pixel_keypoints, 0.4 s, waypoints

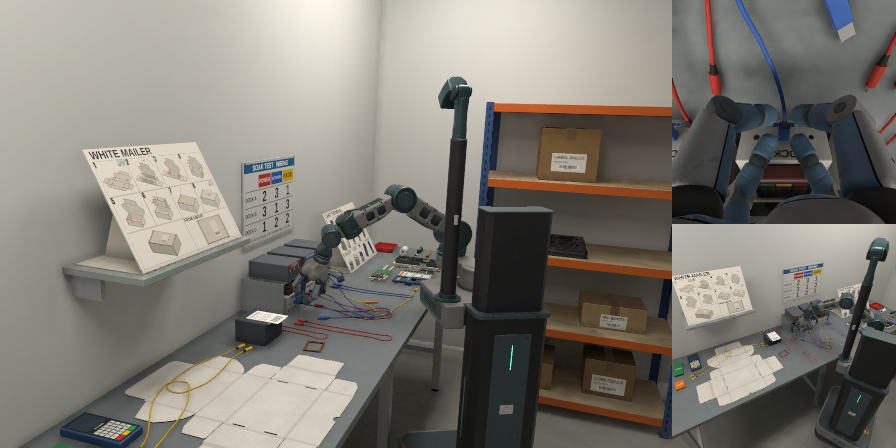R -115 271 2056, -37 88 31, -86 -19 -48, 26, tips 0 -23 158, 23 0 157, 0 23 157, -23 0 157. Base. Camera 731, 3 -98 -20

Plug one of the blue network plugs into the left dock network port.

R477570502473613503459610501t500500500i500500500m500500500r499500501 B500500500
